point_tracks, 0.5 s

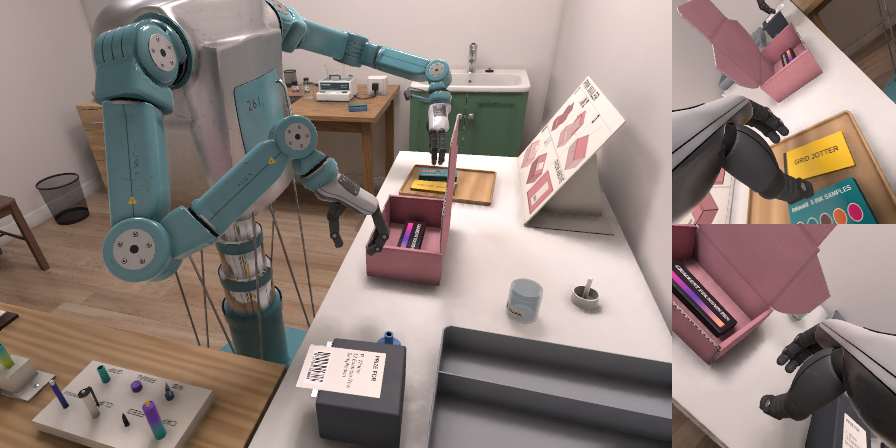R 35 34 771, -1 86 52, 98 10 -16, 44, tips 15 17 124, 21 76 125, 4 76 125. L 277 -194 1200, 5 87 49, 6 -50 87, 66, tips 15 -6 125, 21 -87 125, 4 -87 125. Base. Camera 553, -6 -86 -50
0: (356.6, 181.7, 0.709)
1: (337.0, 239.9, 0.776)
2: (372.1, 243.9, 0.766)
3: (0.015, 0.017, 0.124)
4: (0.021, 0.076, 0.125)
5: (0.004, 0.076, 0.125)
10: (436.1, 111.3, 1.141)
11: (431.3, 148.6, 1.237)
12: (435.7, 159.5, 1.163)
13: (0.015, -0.006, 0.125)
14: (0.021, -0.087, 0.125)
15: (0.004, -0.087, 0.125)
base: (0.000, 0.000, 0.000)

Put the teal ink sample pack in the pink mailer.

0: (356.6, 181.7, 0.709)
1: (337.0, 240.0, 0.776)
2: (372.2, 243.9, 0.766)
4: (0.021, 0.077, 0.125)
10: (440.7, 108.7, 1.186)
11: (438.6, 144.6, 1.282)
12: (437.2, 155.1, 1.211)
